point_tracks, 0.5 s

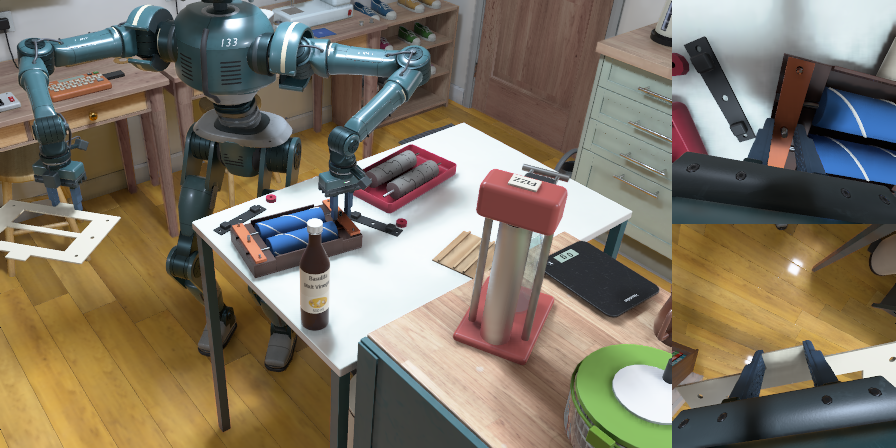R -664 -45 1774, -1 83 56, 97 14 -18, 49. L 13 -29 1854, -3 82 57, -89 24 -38, 27. Base. Camera 1099, 2 -82 -57
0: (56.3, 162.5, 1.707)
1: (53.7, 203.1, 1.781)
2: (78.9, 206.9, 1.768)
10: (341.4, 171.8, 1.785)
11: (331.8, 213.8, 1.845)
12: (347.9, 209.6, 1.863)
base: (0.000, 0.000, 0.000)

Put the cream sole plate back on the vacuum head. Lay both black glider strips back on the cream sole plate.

0: (56.4, 162.1, 1.707)
1: (55.4, 203.1, 1.780)
2: (77.1, 206.4, 1.769)
10: (341.6, 174.6, 1.790)
11: (329.2, 217.1, 1.847)
12: (351.1, 211.3, 1.871)
